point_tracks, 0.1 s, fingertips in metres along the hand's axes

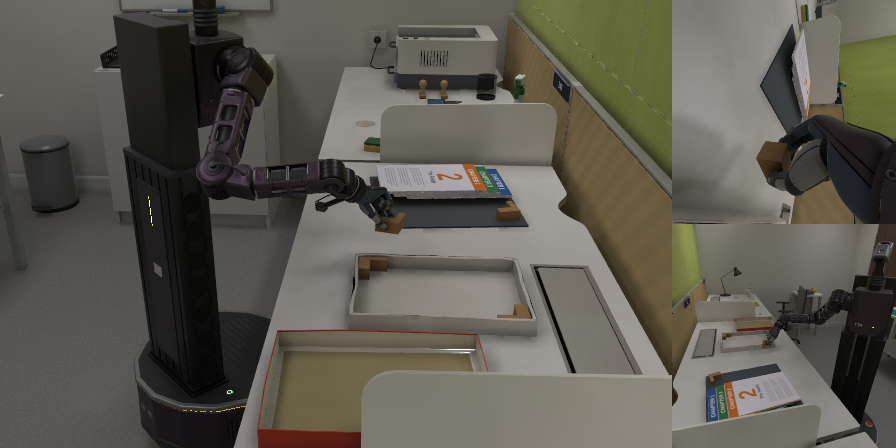R 122 -3 1723, 60 79 12, 36 -41 84, 20, tips 12 21 104, 20 53 106, 6 54 105, -8 34 48, -18 33 44. Base. Camera 812, -1 -91 -42
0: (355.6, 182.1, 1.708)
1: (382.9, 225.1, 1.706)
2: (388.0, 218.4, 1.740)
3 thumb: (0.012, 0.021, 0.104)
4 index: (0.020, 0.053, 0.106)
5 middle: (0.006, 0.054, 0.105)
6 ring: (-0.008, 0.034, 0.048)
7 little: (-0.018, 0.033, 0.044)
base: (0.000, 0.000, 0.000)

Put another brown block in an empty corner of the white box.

0: (356.4, 188.7, 1.672)
1: (381.6, 233.7, 1.663)
2: (387.0, 229.7, 1.682)
3 thumb: (0.015, 0.043, 0.097)
4 index: (0.018, 0.040, 0.102)
5 middle: (0.005, 0.044, 0.101)
7 little: (-0.018, 0.034, 0.044)
